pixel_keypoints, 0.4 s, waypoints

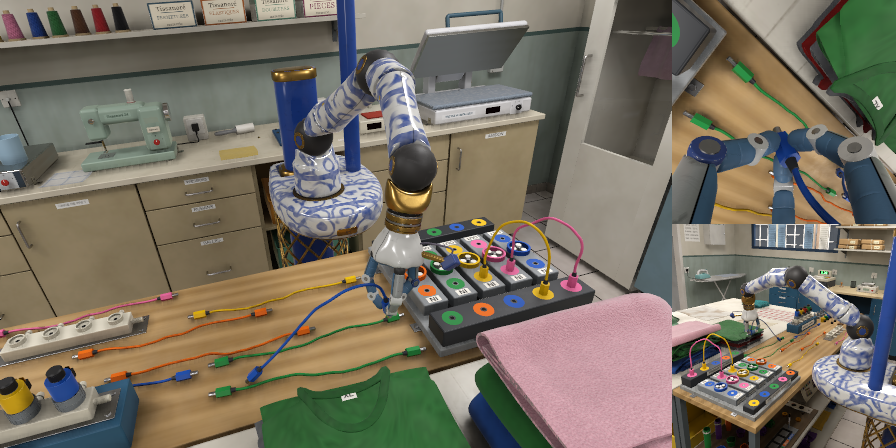R 93 145 712, -11 93 34, -86 9 -51, 9, tips 0 -12 143, 12 6 143, -11 6 144. Base. Camera 612, -7 -87 -48

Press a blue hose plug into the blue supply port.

R578522500566612500546616480t500524483i463483466m537482465 B500500500
